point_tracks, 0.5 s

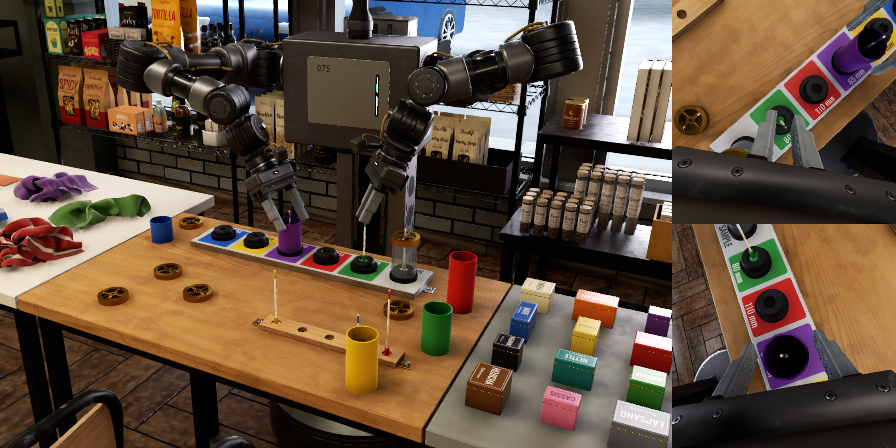R -96 -8 1521, 46 89 0, -60 31 -74, 66. L 57 -19 1426, -42 86 28, -16 -38 91, 18. Base. Camera 669, 1 -92 -38
0: (265.4, 170.4, 1.521)
1: (303.2, 213.5, 1.553)
2: (277.6, 225.6, 1.489)
10: (389.3, 161.5, 1.392)
11: (361.3, 210.3, 1.443)
12: (365.0, 217.2, 1.408)
base: (0.000, 0.000, 0.000)

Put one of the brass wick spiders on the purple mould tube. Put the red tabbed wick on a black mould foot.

0: (243.9, 154.1, 1.494)
1: (281.9, 200.2, 1.524)
2: (249.0, 211.8, 1.460)
10: (397.9, 166.1, 1.291)
11: (366.6, 219.6, 1.336)
12: (375.0, 227.9, 1.299)
